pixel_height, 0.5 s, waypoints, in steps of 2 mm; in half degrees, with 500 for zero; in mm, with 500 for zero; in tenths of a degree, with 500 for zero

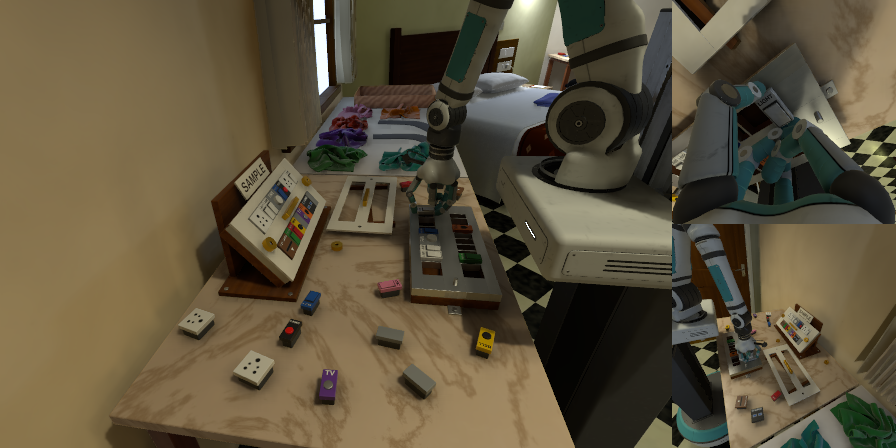R 242 453 828, -2 100 2, 99 2 -15, 33, tips 0 -48 150, -20 7 91, 8 11 145, -9 10 146, 14 4 117. Base. Camera 1294, -2 51 86, 100 5 0

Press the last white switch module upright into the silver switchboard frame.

R432208420500500500503t500496501i500499502m500501501r501502501l501501498
